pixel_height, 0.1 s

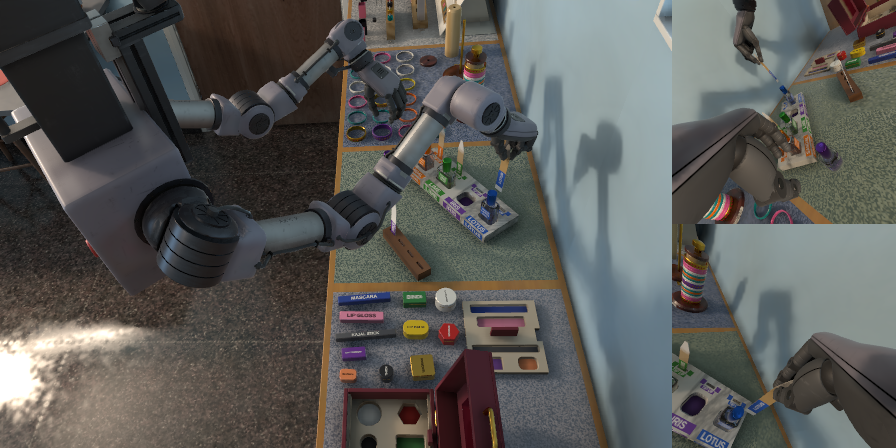R 280 835 861, 5 100 1, 85 -5 52, 0, tips 15 40 124, 21 51 126, 5 52 125, -12 43 56, -28 40 50. L 28 920 1131, 7 100 -5, -78 9 62, 38, tips 15 -20 125, 23 -73 126, 5 -73 125, -13 -73 122, -34 -74 110. Base. Camera 1083, -8 77 64, 99 11 0

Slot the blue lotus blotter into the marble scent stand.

R506150251t502513495i499491496m500496498r500499500l500499501 L383114162500500500501t500500500i500500500m500499500l500500500 B500500500
